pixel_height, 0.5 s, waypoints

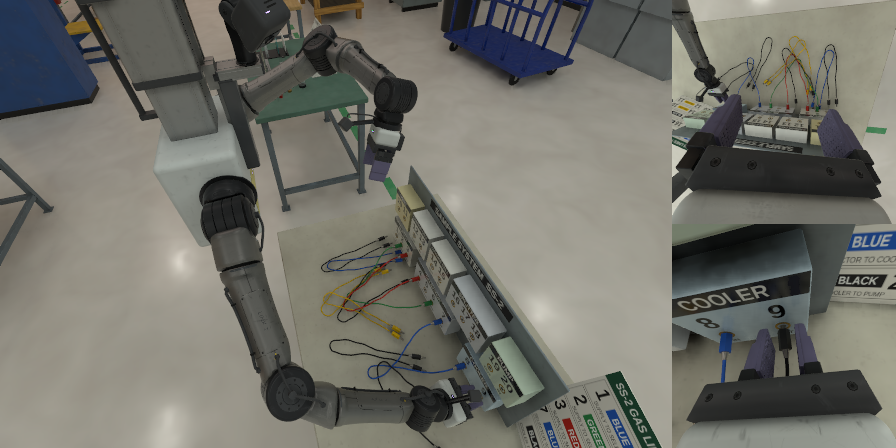R 292 948 221, 85 47 23, 26 0 -97, 28. L 63 509 640, -27 92 -29, -8 28 96, 94. Base. Camera 1033, -5 74 67, 100 6 0

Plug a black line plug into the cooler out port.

R470397084500500500472 L373166524 B500500500
